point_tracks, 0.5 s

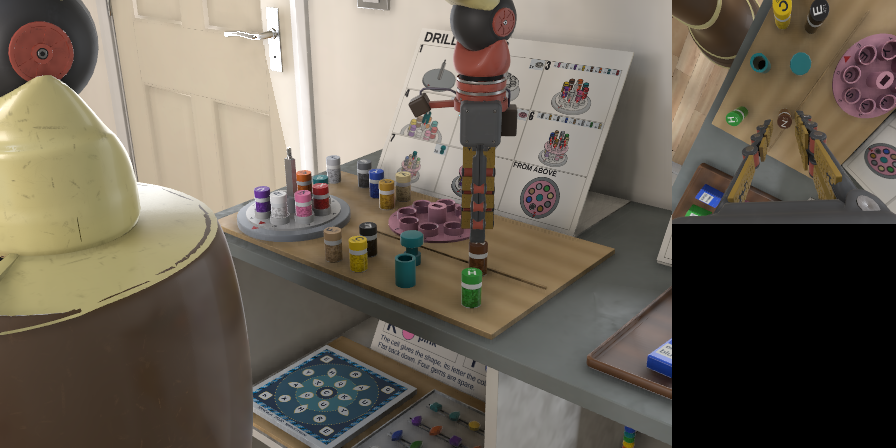R 197 -4 1143, 4 92 40, 15 -40 90, 36. Base. Camera 550, -5 -92 -40
0: (478.8, 137.3, 1.096)
1: (476.7, 228.3, 1.118)
2: (476.4, 212.3, 1.169)
base: (0.000, 0.000, 0.000)

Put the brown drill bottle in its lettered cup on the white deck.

0: (479.3, 146.7, 1.103)
1: (477.2, 236.9, 1.125)
2: (477.0, 220.7, 1.176)
